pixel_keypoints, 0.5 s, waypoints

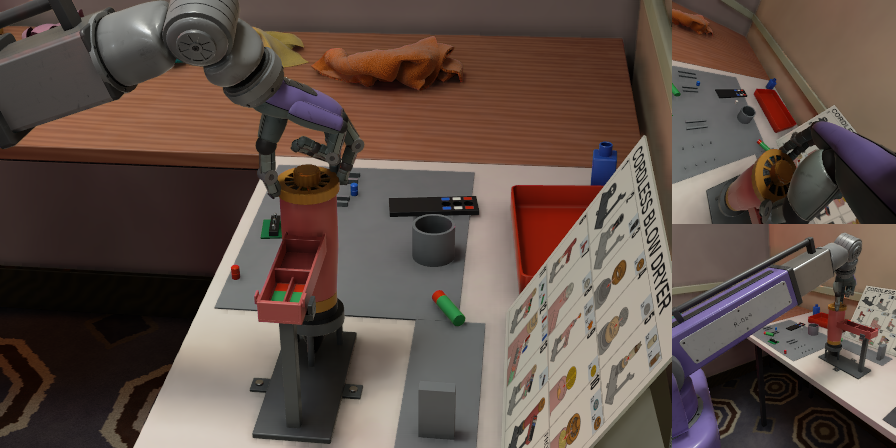R -31 -51 1230, 2 87 49, 91 -22 36, 62, tips 15 8 123, 24 85 123, 6 85 123, -8 28 64, -17 31 57. Base. Camera 795, -4 -87 -49

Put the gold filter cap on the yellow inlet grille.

R466278501449418528495442474t504545485i497473497m500477494r500500499l501500501 B500500500
